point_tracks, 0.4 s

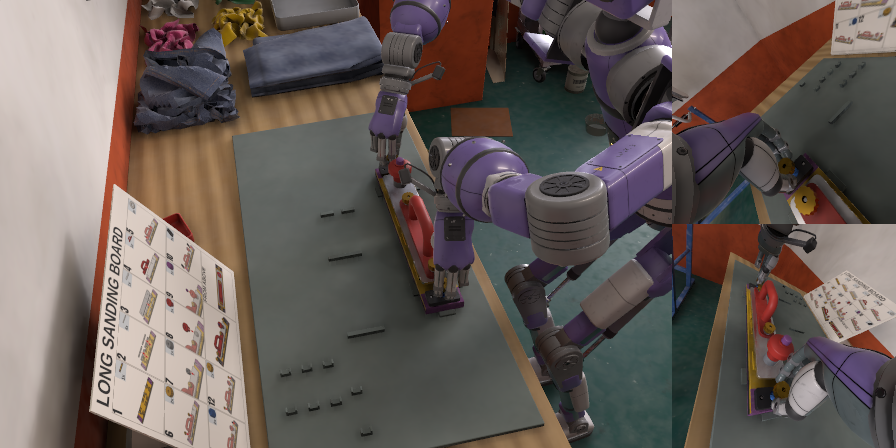R 122 -145 1358, 7 72 70, -39 66 -64, 21, tips 15 28 124, 23 64 126, 6 63 126, -10 40 66. L 187 103 1097, 7 72 70, 6 -70 71, 21, tips 15 -27 125, 24 -64 125, 6 -63 126, -10 -40 66. Base. Camera 915, -7 -71 -70
0: (391.0, 109.0, 1.275)
1: (394.6, 150.3, 1.371)
2: (388.2, 161.5, 1.345)
3: (0.015, 0.028, 0.124)
4: (0.023, 0.064, 0.126)
5: (0.006, 0.063, 0.126)
6: (-0.010, 0.040, 0.066)
10: (446.1, 233.8, 1.013)
11: (441.5, 273.4, 1.112)
12: (443.1, 291.5, 1.082)
13: (0.015, -0.027, 0.125)
14: (0.024, -0.064, 0.125)
15: (0.006, -0.063, 0.126)
16: (-0.010, -0.040, 0.066)
base: (0.000, 0.000, 0.000)

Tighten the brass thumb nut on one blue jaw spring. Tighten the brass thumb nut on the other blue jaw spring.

0: (391.5, 108.8, 1.275)
1: (395.3, 153.1, 1.364)
2: (388.4, 158.1, 1.353)
3: (0.017, 0.047, 0.118)
4: (0.023, 0.054, 0.122)
5: (0.006, 0.054, 0.121)
6: (-0.010, 0.040, 0.063)
10: (446.1, 233.0, 1.013)
11: (444.5, 276.8, 1.104)
12: (440.0, 286.6, 1.089)
13: (0.016, -0.040, 0.121)
14: (0.023, -0.058, 0.123)
15: (0.006, -0.057, 0.123)
16: (-0.010, -0.040, 0.064)
